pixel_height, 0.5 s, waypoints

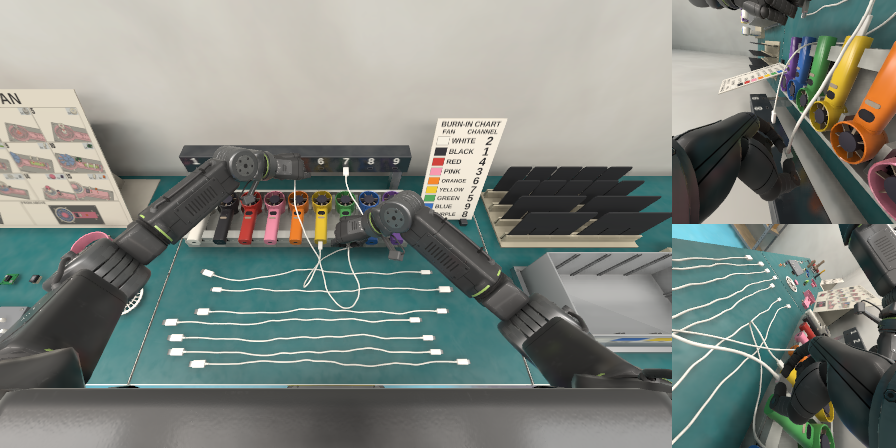R 29 592 335, -1 98 20, -100 -1 1, 2, tips 15 28 90, 16 48 91, 5 37 53, -8 36 46, -19 35 42. L -109 529 520, 1 74 67, -100 0 1, 5, tips 16 -26 90, 16 -50 92, 6 -38 53, -8 -36 47, -18 -36 43. Base. Head 0 56. Camera 695, 0 83 56, 100 0 0

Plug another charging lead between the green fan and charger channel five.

R345251048496503506498t502511495i501489493m500500500r500500500l500500500 L296174143498502501495t500493497i501507496m500500501r500500500l500500500 B500500500
